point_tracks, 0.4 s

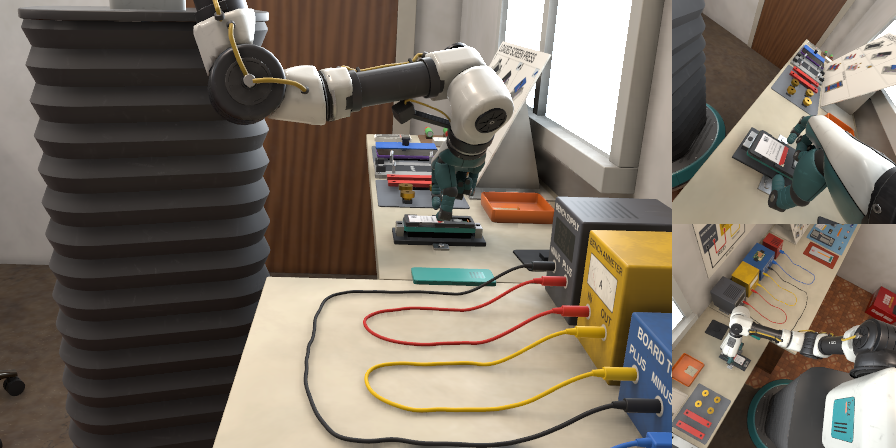R 161 -13 1091, -12 95 30, 3 -30 95, 33, tips 16 14 109, 16 80 109, 7 44 70, -10 40 62, -21 39 56. Base. Camera 1144, 2 -95 -31
0: (449.7, 140.3, 1.055)
1: (438.9, 220.0, 1.066)
2: (435.1, 210.2, 1.117)
3: (0.016, 0.014, 0.109)
4: (0.016, 0.080, 0.109)
5: (0.007, 0.044, 0.070)
6: (-0.010, 0.040, 0.062)
7: (-0.021, 0.039, 0.056)
base: (0.000, 0.000, 0.000)

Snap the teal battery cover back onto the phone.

0: (463.9, 152.8, 0.962)
1: (449.4, 239.6, 0.974)
2: (444.5, 227.7, 1.024)
3: (0.016, 0.013, 0.109)
5: (0.007, 0.044, 0.074)
6: (-0.010, 0.040, 0.065)
7: (-0.021, 0.039, 0.057)
